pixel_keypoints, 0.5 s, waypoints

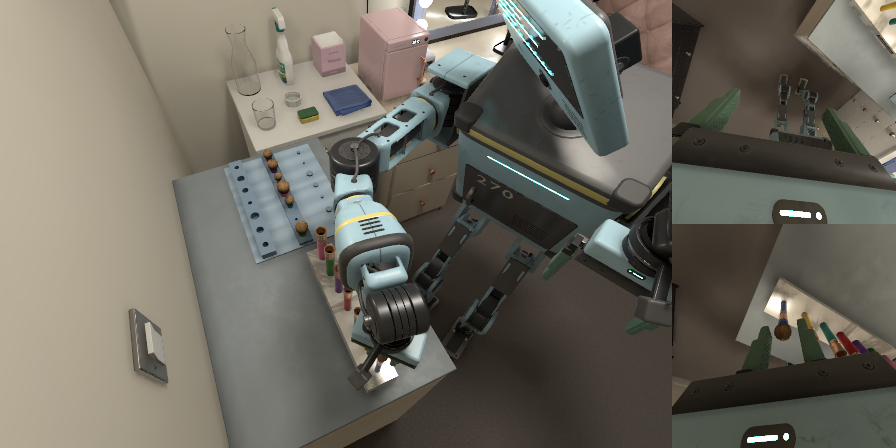R 86 241 647, 2 57 82, -91 -32 25, 35. L 367 106 503, 1 58 82, -73 -56 40, 110. Base. Camera 818, -1 -58 -82

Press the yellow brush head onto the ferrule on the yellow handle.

R553655472 L812545500 B500500500
